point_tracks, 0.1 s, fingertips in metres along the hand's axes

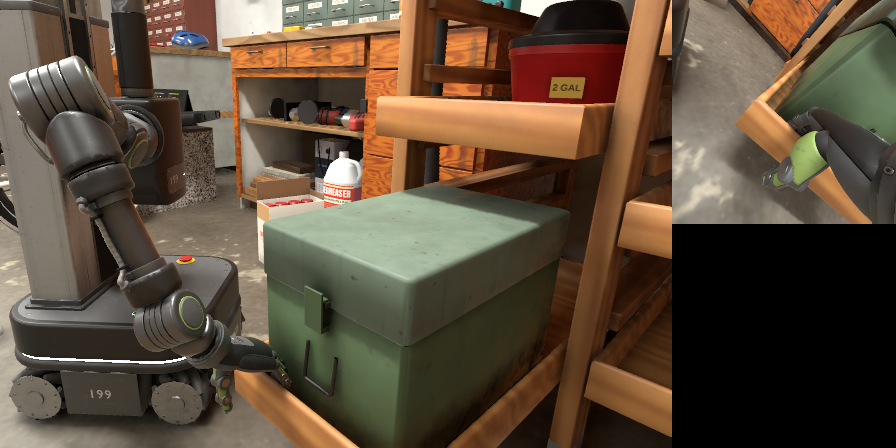R -136 263 710, 3 94 34, 73 -26 64, 67, tips 16 9 114, 25 90 112, 7 92 115, -11 93 111, -28 91 94. Camera 511, 2 -96 -30
0: (241.4, 323.5, 0.669)
1: (225.1, 402.8, 0.682)
2: (271.4, 375.8, 0.737)
3 thumb: (0.016, 0.009, 0.114)
4 index: (0.025, 0.090, 0.112)
5 middle: (0.007, 0.092, 0.115)
6 ring: (-0.011, 0.093, 0.111)
7 little: (-0.028, 0.091, 0.094)

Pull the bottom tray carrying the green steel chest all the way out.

0: (240.1, 309.2, 0.657)
1: (220.1, 391.8, 0.668)
2: (274.1, 361.5, 0.730)
3 thumb: (0.016, -0.002, 0.114)
4 index: (0.024, 0.084, 0.113)
5 middle: (0.007, 0.102, 0.115)
6 ring: (-0.011, 0.101, 0.110)
7 little: (-0.029, 0.098, 0.090)
